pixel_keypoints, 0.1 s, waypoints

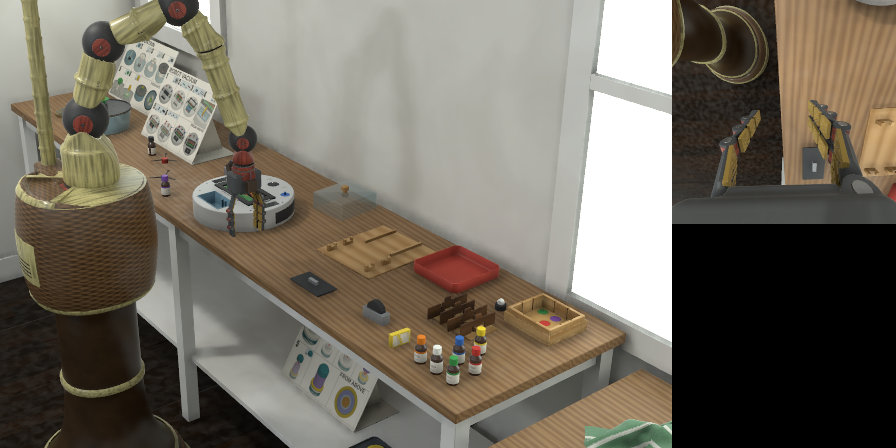R -268 8 2998, -1 91 42, 80 -25 54, 78. Base. Camera 1400, 0 -91 -42

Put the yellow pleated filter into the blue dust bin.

R408447500395509500423497500 B494476500
